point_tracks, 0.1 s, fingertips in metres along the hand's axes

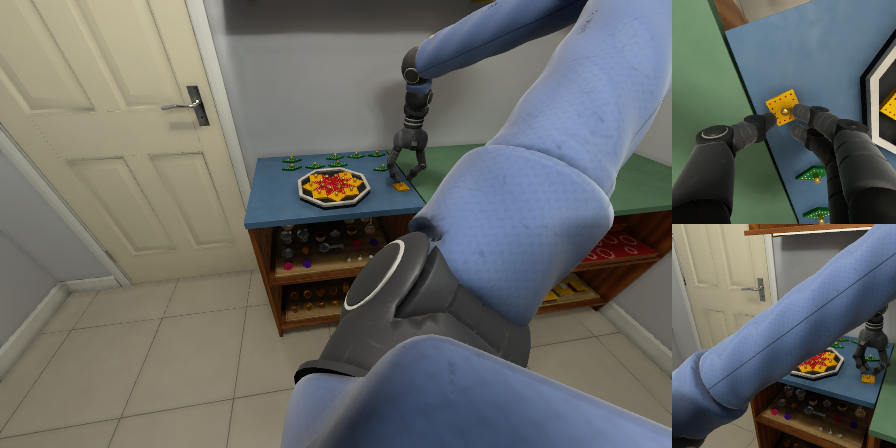R 246 -179 910, 0 77 64, -98 -12 14, 18, tips 0 -21 176, 15 19 178, -15 20 178. Base. Head -64 39. Camera 1271, 0 -77 -63
0: (408.2, 142.3, 0.834)
1: (407.4, 174.8, 0.907)
2: (396.7, 173.8, 0.913)
3 thumb: (0.000, -0.021, 0.176)
4 index: (0.015, 0.019, 0.178)
5 middle: (-0.015, 0.020, 0.178)
base: (0.000, 0.000, 0.000)
head: (-1.112, 0.680)

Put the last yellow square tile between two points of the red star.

0: (408.0, 143.9, 0.837)
1: (407.2, 176.1, 0.911)
2: (396.6, 175.2, 0.916)
3 thumb: (0.000, -0.022, 0.176)
